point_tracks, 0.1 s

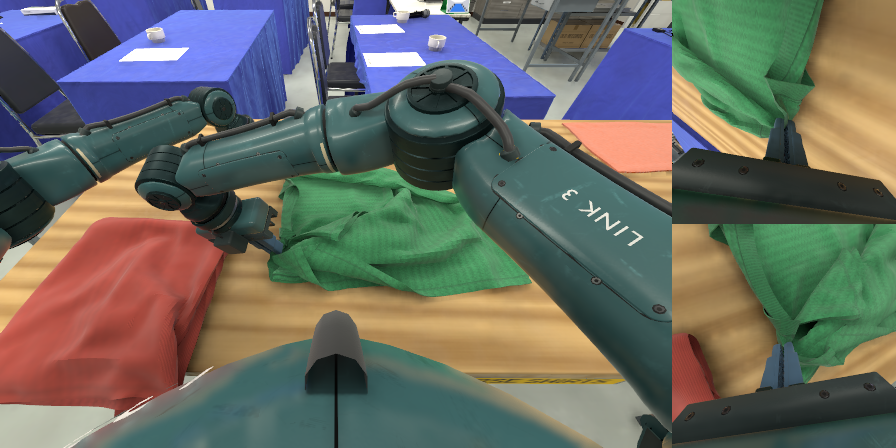R -113 42 488, 40 46 79, 91 -12 -39, 4. L -123 -123 635, 43 37 82, -89 30 33, 3. Base. Head 0 48. Camera 1223, 0 -67 -74
0: (224.6, 213.7, 0.393)
1: (267.2, 246.6, 0.493)
2: (277.9, 245.5, 0.484)
10: (247.2, 138.5, 0.536)
11: (278.7, 172.3, 0.638)
12: (286.9, 168.8, 0.631)
base: (0.000, 0.000, 0.000)
head: (0.000, 0.839)

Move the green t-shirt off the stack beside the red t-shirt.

0: (223.8, 213.5, 0.393)
1: (263.2, 246.8, 0.496)
2: (280.7, 245.0, 0.481)
10: (247.1, 138.1, 0.535)
11: (276.9, 172.8, 0.639)
12: (288.6, 167.6, 0.628)
